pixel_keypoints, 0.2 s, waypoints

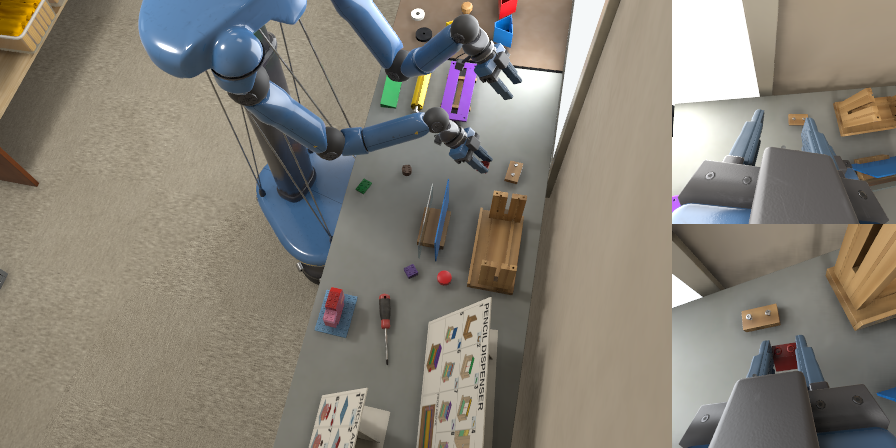R 452 -182 1941, 73 53 43, -40 84 -36, 30. L 491 -382 1787, 67 60 43, -51 80 -32, 50. Base. Camera 1779, -13 -44 -89

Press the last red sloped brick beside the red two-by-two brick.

R616371492643397492643405497 L649250500 B500500500
